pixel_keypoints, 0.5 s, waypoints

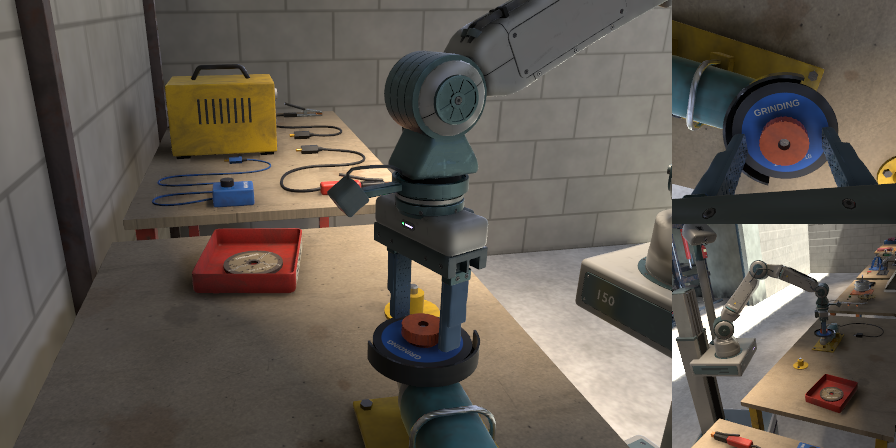R 88 97 579, 1 94 34, -53 -29 80, 66. Camera 424, -1 -93 -36

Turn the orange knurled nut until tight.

R602383562637569436550556505
